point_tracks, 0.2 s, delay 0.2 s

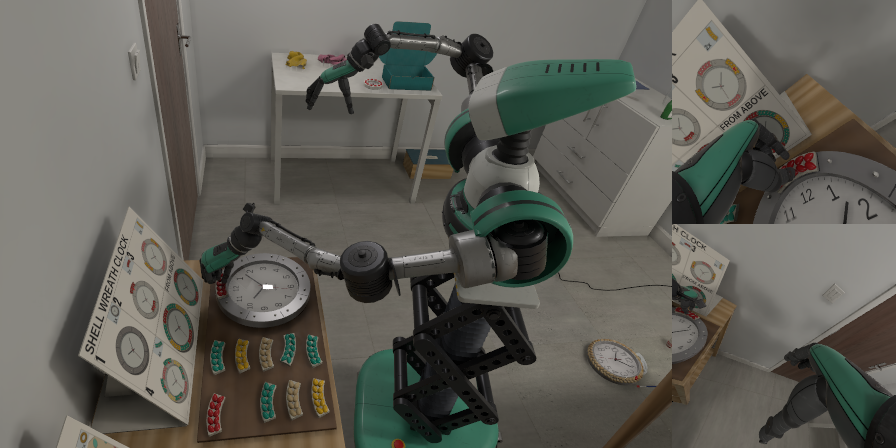R -16 -330 1295, -9 78 62, -99 -13 1, 96, tips 15 -12 123, 21 106 124, 4 106 125, -13 107 122, -28 104 102. L -312 145 1213, -9 78 62, 99 -3 17, 4, tips 14 -33 125, 15 -62 126, 7 -43 75, -10 -41 66, -21 -39 60. Base. Camera 955, 10 -78 -62
0: (333.3, 64.5, 1.221)
1: (349.8, 109.1, 1.294)
2: (309.2, 104.0, 1.296)
3: (0.015, -0.012, 0.123)
4: (0.021, 0.106, 0.124)
5: (0.004, 0.106, 0.125)
6: (-0.013, 0.107, 0.122)
7: (-0.028, 0.104, 0.102)
10: (214.0, 243.9, 1.138)
11: (222.2, 277.5, 1.215)
12: (212.8, 277.9, 1.211)
13: (0.014, -0.033, 0.125)
14: (0.015, -0.062, 0.126)
15: (0.007, -0.043, 0.075)
16: (-0.010, -0.041, 0.066)
17: (-0.021, -0.039, 0.060)
base: (0.000, 0.000, 0.000)

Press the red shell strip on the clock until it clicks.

0: (333.6, 64.3, 1.220)
1: (350.1, 109.0, 1.294)
2: (309.5, 103.9, 1.295)
10: (214.3, 243.2, 1.136)
11: (223.3, 277.0, 1.213)
12: (212.1, 277.4, 1.208)
13: (0.015, -0.026, 0.124)
14: (0.015, -0.065, 0.125)
16: (-0.010, -0.040, 0.066)
